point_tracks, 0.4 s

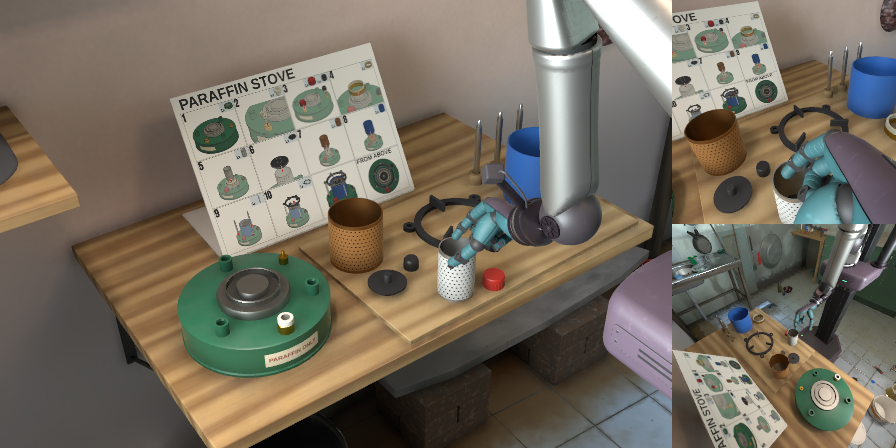R 184 34 1247, -61 57 55, 21 -56 80, 36, tips 15 12 124, 15 82 126, 6 44 74, -10 40 66, -21 39 59. Base. Camera 868, -4 -83 -56
0: (513.9, 199.2, 1.181)
1: (454.5, 256.5, 1.224)
2: (457.8, 234.9, 1.270)
3: (0.015, 0.012, 0.124)
4: (0.015, 0.082, 0.126)
5: (0.006, 0.044, 0.074)
6: (-0.010, 0.040, 0.066)
7: (-0.021, 0.039, 0.059)
base: (0.000, 0.000, 0.000)

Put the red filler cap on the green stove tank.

0: (574.9, 190.2, 1.204)
1: (515.4, 245.2, 1.257)
2: (520.8, 225.2, 1.301)
4: (0.015, 0.083, 0.126)
6: (-0.010, 0.041, 0.065)
